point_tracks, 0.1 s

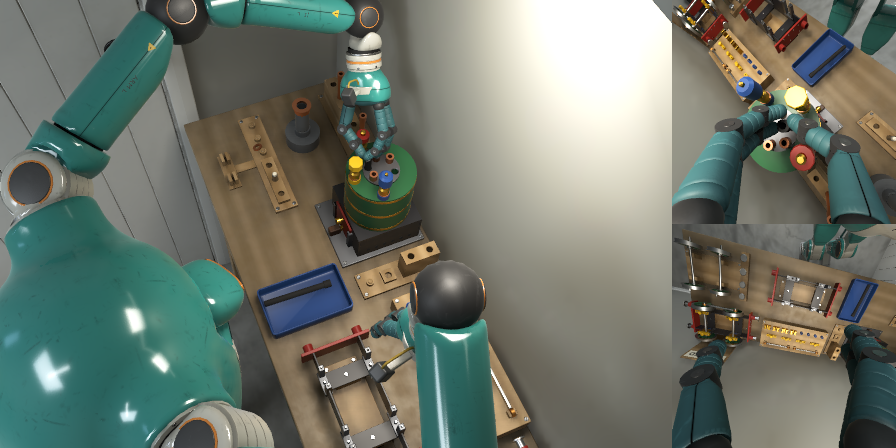R 107 185 898, -1 48 87, -61 -70 38, 126, tips 0 -75 146, 12 74 147, -12 74 147. L 56 -129 1250, 6 91 41, -89 -14 43, 4, tips 0 12 145, 12 -5 145, -12 -12 147. Base. Camera 1277, 2 -48 -87
0: (431.3, 335.6, 0.793)
1: (457.5, 413.9, 0.870)
2: (382.9, 324.9, 0.925)
3: (0.000, -0.075, 0.146)
4: (0.012, 0.074, 0.147)
5: (-0.012, 0.074, 0.147)
10: (363.7, 83.2, 1.202)
11: (360.4, 149.6, 1.255)
12: (372.5, 150.9, 1.245)
13: (0.000, 0.012, 0.145)
14: (0.012, -0.005, 0.145)
15: (-0.012, -0.012, 0.147)
base: (0.000, 0.000, 0.000)

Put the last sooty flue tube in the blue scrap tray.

0: (431.2, 335.7, 0.793)
1: (457.3, 414.0, 0.870)
2: (382.8, 324.9, 0.925)
10: (365.3, 69.8, 1.173)
11: (362.7, 138.5, 1.226)
12: (373.2, 139.5, 1.217)
13: (0.000, 0.008, 0.144)
14: (0.012, -0.006, 0.145)
15: (-0.012, -0.006, 0.145)
